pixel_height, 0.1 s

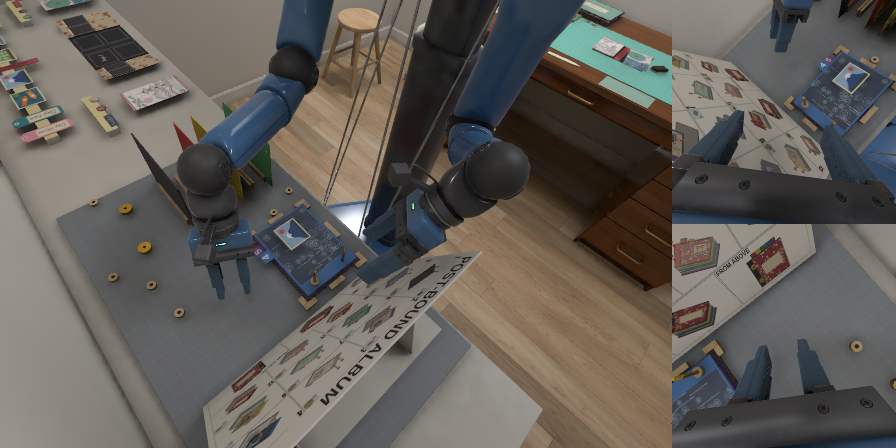R -138 571 245, 11 89 -44, -97 -1 -26, 34. L 95 472 271, -63 76 -14, 18 32 93, 94. Base. Camera 670, 7 82 57, 100 -8 0

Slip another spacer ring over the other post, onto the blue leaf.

R204296083497516500500 L369251198500500500500 B500500500
